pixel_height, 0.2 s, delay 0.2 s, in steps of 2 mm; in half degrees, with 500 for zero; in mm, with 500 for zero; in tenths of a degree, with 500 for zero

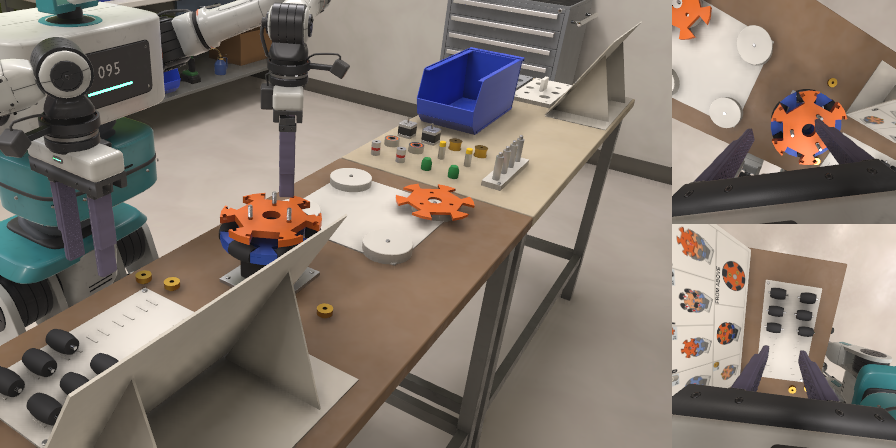R -305 480 746, 0 100 0, -84 0 55, 55. L -59 475 1038, 1 100 0, 6 0 -100, 113. Base. Camera 1520, 3 48 88, 100 -6 0

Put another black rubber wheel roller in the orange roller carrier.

R099319478500500500500 L309153524501478500491 B500500500
